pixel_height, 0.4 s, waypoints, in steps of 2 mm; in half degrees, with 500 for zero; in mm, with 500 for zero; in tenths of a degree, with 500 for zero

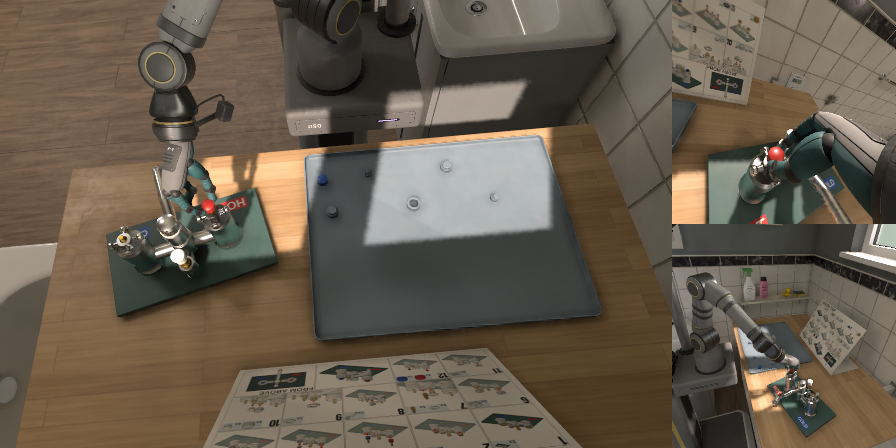R -234 617 321, 30 94 -17, -48 0 -88, 8, tips 13 25 104, 13 53 105, 5 38 53. Base. Camera 1600, -3 91 41, 100 3 0

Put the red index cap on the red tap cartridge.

R206205487500500500492t501510497i502490497m500500500 B500500500
